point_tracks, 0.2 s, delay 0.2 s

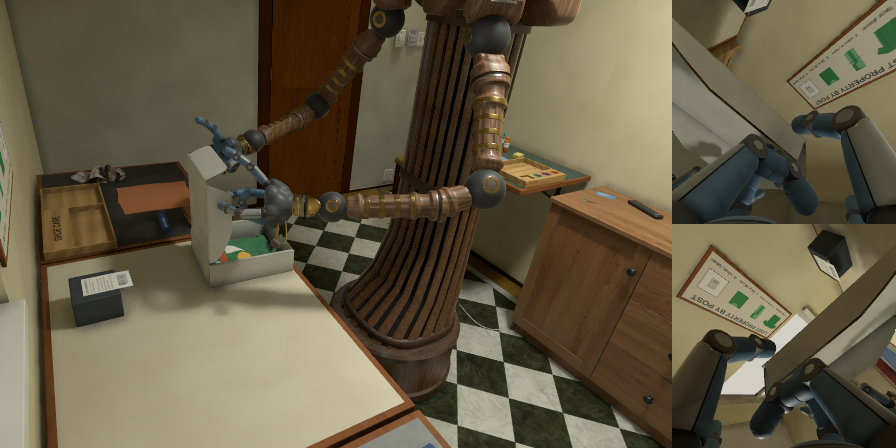R -423 -181 1391, -45 42 -79, 89 28 -35, 37, tips 0 -27 176, -26 0 114, 0 30 179, -140 0 161. L -292 -60 1189, -100 -5 -2, -1 47 -88, 36, tips 0 26 176, -26 0 113, 0 -30 179, -139 0 161. Base. Camera 1568, 9 -88 -47
0: (223.3, 153.2, 1.486)
1: (191.3, 162.4, 1.401)
2: (205.6, 166.7, 1.381)
3: (0.000, -0.027, 0.176)
4: (-0.026, 0.000, 0.114)
5: (0.000, 0.030, 0.179)
6: (-0.140, 0.000, 0.161)
10: (270.0, 202.8, 1.191)
11: (222.3, 204.9, 1.164)
12: (227.0, 196.0, 1.214)
13: (0.000, 0.026, 0.176)
14: (-0.026, 0.000, 0.113)
15: (0.000, -0.030, 0.179)
16: (-0.139, 0.000, 0.161)
base: (0.000, 0.000, 0.000)

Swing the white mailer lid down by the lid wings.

0: (223.5, 153.2, 1.485)
1: (191.4, 162.3, 1.400)
2: (205.9, 166.7, 1.380)
3: (0.000, -0.027, 0.177)
4: (-0.025, 0.000, 0.114)
5: (0.000, 0.029, 0.178)
6: (-0.139, 0.000, 0.161)
10: (270.3, 202.8, 1.191)
11: (223.0, 204.0, 1.169)
12: (226.8, 196.7, 1.209)
13: (0.000, 0.021, 0.179)
15: (0.000, -0.024, 0.179)
16: (-0.140, 0.000, 0.160)
